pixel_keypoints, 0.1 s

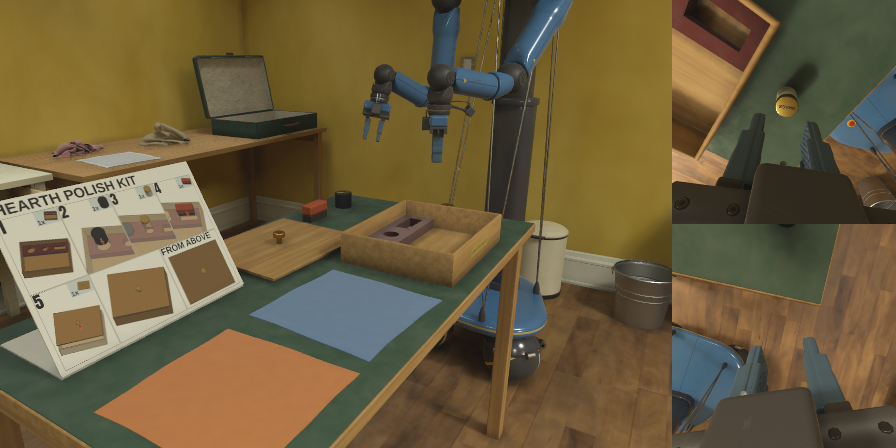R 128 -313 1885, -20 98 9, -97 -21 12, 36. L 293 -195 1526, 1 95 31, 16 -30 94, 36. Base. Camera 1245, -1 -95 -31

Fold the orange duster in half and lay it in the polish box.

R541320499542371499527367499 L601336499599396499599401499 B493546468
